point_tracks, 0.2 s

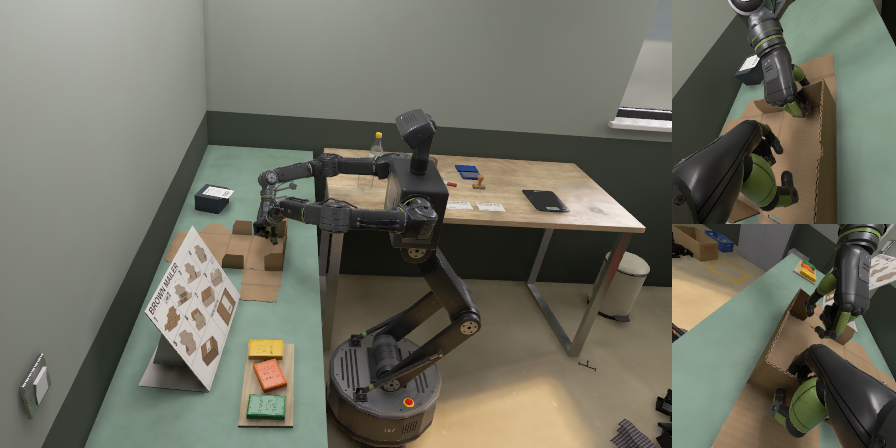R -251 40 2096, 6 86 51, -3 51 -86, 0, tips 21 34 106, 20 48 104, 6 49 66, -10 43 56, -22 42 51. L -253 67 1959, -5 89 45, 61 39 -69, 15, tips 17 -26 107, 17 -68 108, 7 -44 74, -10 -40 66, -21 -40 60. Base. Camera 1130, 9 -86 -50
0: (269.4, 207.0, 2.035)
1: (273.4, 231.6, 2.105)
2: (272.7, 234.2, 2.087)
3: (0.021, 0.034, 0.106)
4: (0.020, 0.048, 0.104)
5: (0.006, 0.049, 0.066)
6: (-0.010, 0.043, 0.056)
7: (-0.022, 0.042, 0.051)
10: (267.9, 212.3, 1.904)
11: (270.5, 242.7, 1.947)
12: (265.7, 238.9, 1.971)
13: (0.017, -0.026, 0.107)
14: (0.017, -0.068, 0.108)
15: (0.007, -0.044, 0.074)
16: (-0.010, -0.040, 0.066)
17: (-0.021, -0.040, 0.060)
base: (0.000, 0.000, 0.000)

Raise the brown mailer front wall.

0: (269.3, 209.3, 2.041)
1: (273.5, 233.7, 2.111)
2: (272.8, 236.4, 2.094)
3: (0.019, 0.047, 0.098)
4: (0.022, 0.038, 0.098)
5: (0.006, 0.047, 0.066)
7: (-0.021, 0.042, 0.051)
10: (269.1, 208.1, 1.898)
11: (273.3, 238.7, 1.941)
12: (267.2, 235.6, 1.961)
13: (0.017, -0.026, 0.106)
16: (-0.010, -0.040, 0.065)
